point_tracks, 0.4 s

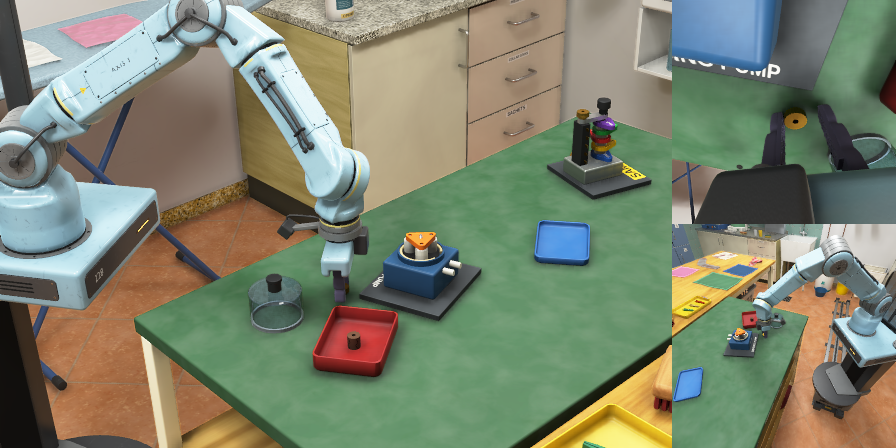R 11 92 1710, 5 88 48, -13 48 -87, 35. Base. Camera 920, -5 -88 -48
0: (338.6, 214.9, 1.653)
1: (344.1, 271.3, 1.734)
2: (340.0, 289.1, 1.687)
base: (0.000, 0.000, 0.000)

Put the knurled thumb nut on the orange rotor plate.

0: (338.5, 215.0, 1.653)
1: (342.8, 276.9, 1.719)
2: (341.3, 283.5, 1.701)
